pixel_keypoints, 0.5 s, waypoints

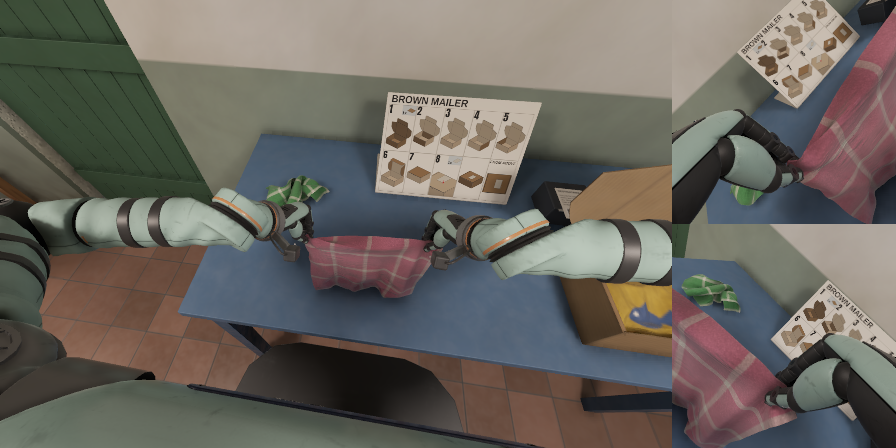R 174 38 527, -17 54 82, -3 -84 54, 0, tips 13 34 105, 17 43 106, 4 40 106. L -60 25 563, 18 58 79, -39 78 -49, 0, tips 13 -33 105, 18 -43 106, 3 -37 105. Base. Head 9 54. Camera 704, 0 -57 -82

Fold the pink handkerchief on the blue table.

R616467590t501514495i499491497m500495497 L457458580471520565476506569t501488496i499508497m500502499
